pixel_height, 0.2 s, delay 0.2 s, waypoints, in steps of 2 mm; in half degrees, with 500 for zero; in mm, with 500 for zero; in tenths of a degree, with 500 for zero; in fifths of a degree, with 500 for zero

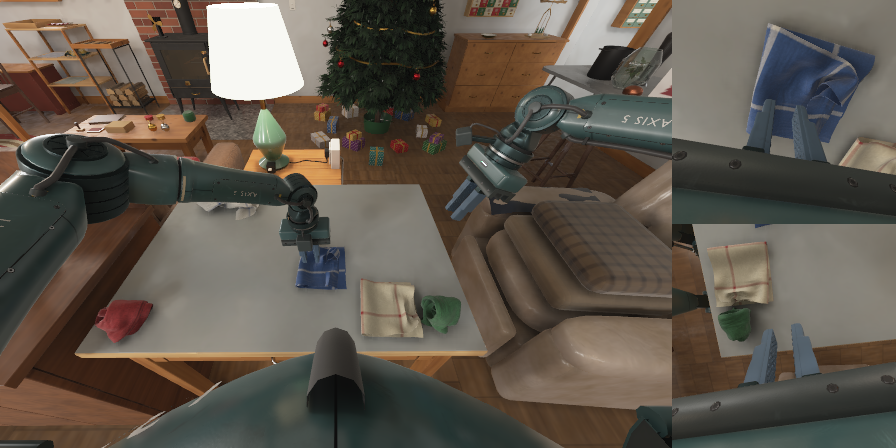R 247 340 380, -34 94 -3, -9 0 100, 18. L -65 511 389, 5 100 -1, 100 -5 1, 21. Base. Head 0 45. Camera 1321, 0 71 71, 100 0 0

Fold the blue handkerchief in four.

R455209490 L310260397501500506487 B500501500 E500501
